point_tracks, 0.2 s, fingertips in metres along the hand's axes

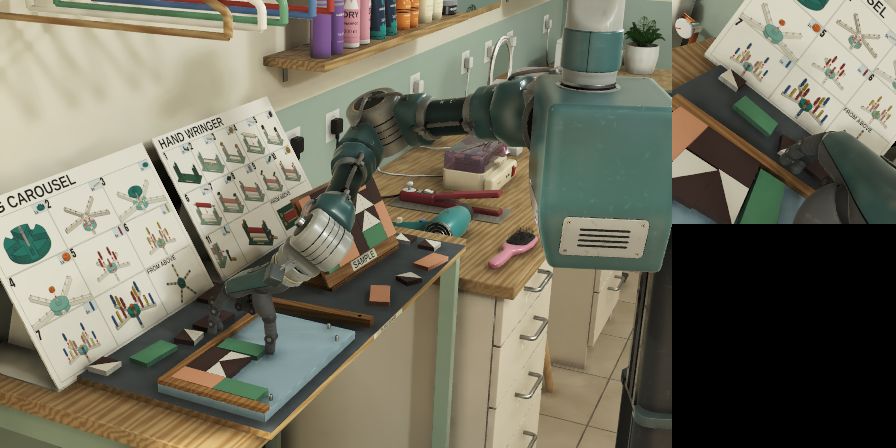R -147 175 1506, -14 91 39, -88 -29 37, 84, tips 15 -3 124, 24 97 126, 6 96 125, -10 40 66, -21 39 59. Base. Camera 1609, 1 -94 -34
0: (249.3, 266.3, 1.460)
1: (270.0, 345.8, 1.487)
2: (213.6, 323.7, 1.526)
3 thumb: (0.015, -0.003, 0.124)
4 index: (0.024, 0.097, 0.126)
5 middle: (0.006, 0.096, 0.125)
6 ring: (-0.010, 0.040, 0.066)
7 little: (-0.021, 0.039, 0.059)
base: (0.000, 0.000, 0.000)

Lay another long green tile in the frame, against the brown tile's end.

0: (244.3, 266.4, 1.460)
1: (265.1, 345.9, 1.487)
2: (208.9, 323.9, 1.526)
